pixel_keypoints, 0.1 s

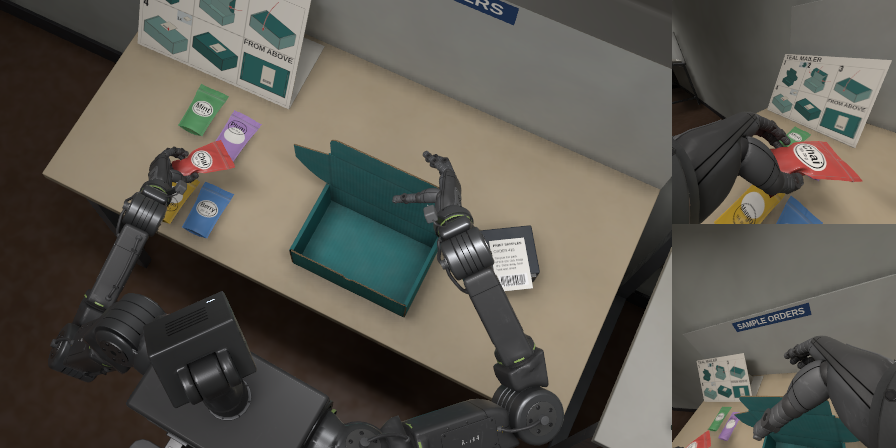R 135 -80 1569, -70 -26 66, 57 -76 30, 81, tips 13 -10 103, 18 89 104, 3 90 105, -11 90 102, -24 88 86. L -315 -124 1919, 57 -11 81, 51 82 -25, 39, tips 13 -14 104, 20 -66 105, 5 -65 105, -8 -34 55, -18 -33 49. Base. Camera 1927, -3 -34 -94

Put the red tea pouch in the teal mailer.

R631455500 L338420492386442488379409488t501498499i500500500m500501500r500500499l500500500 B500500500
